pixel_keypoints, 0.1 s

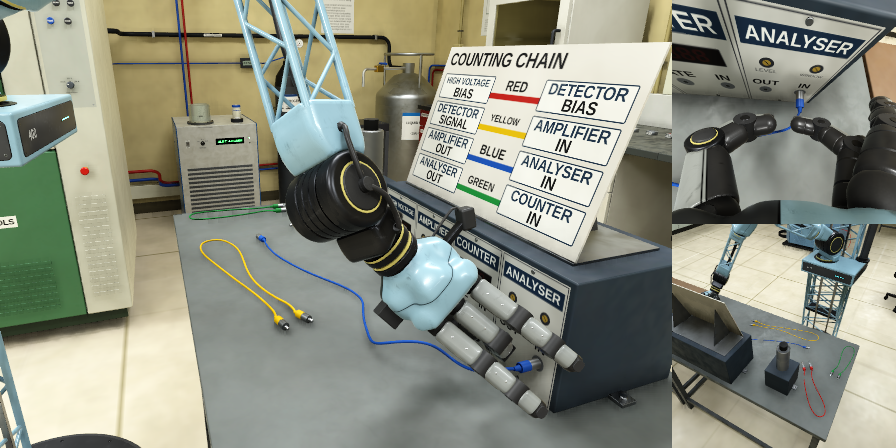R 190 147 607, 69 63 37, 33 18 -93, 17, tips 0 -22 158, 30 113 166, 0 18 161, -30 112 167. Camera 418, 0 -94 -33

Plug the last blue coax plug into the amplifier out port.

R552568534599636544619653542t500500499i500510492m500501499r500511491
